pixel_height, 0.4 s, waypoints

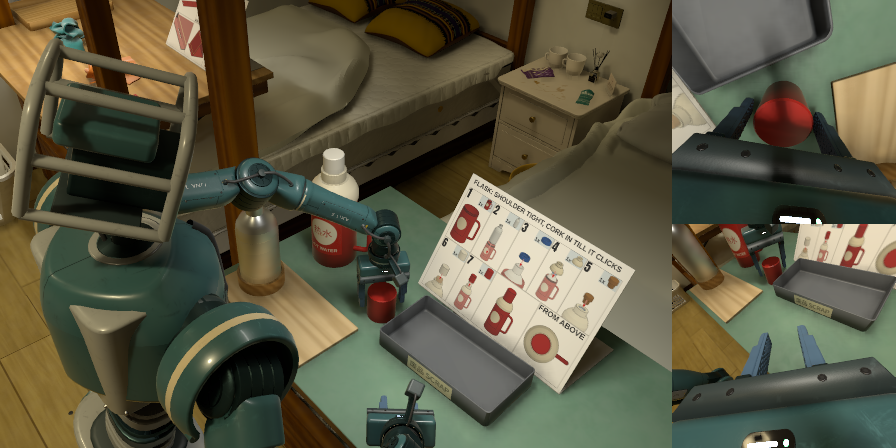R 106 1009 738, 4 51 86, 100 -1 -4, 38. L 100 1107 1098, 0 100 0, -99 0 -14, 82. Base. Camera 1156, 0 63 78, 100 0 0

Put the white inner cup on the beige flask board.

R397403148500501501500 L381287080499501500500 B500500500
